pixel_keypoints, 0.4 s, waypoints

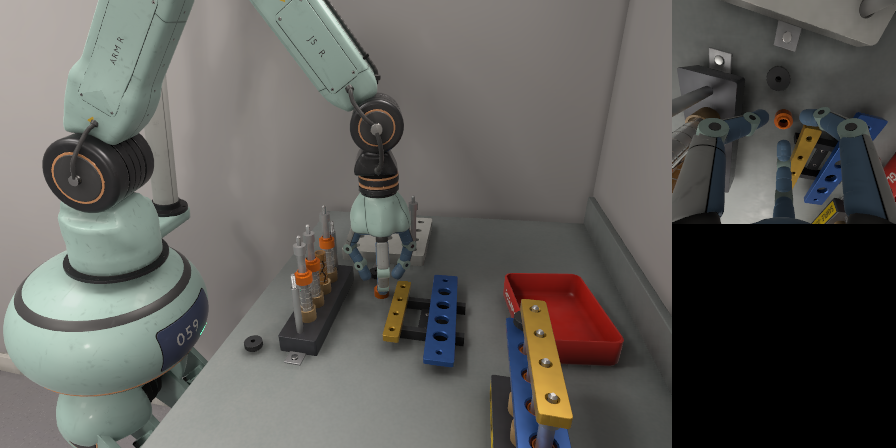R 75 86 697, 7 91 42, 85 16 -50, 41, tips 0 -28 146, 25 15 146, -24 14 146. Base. Camera 406, -7 -91 -41

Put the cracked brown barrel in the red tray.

R516353404504470409538476415t500500500i499500500m500500501 B500500500
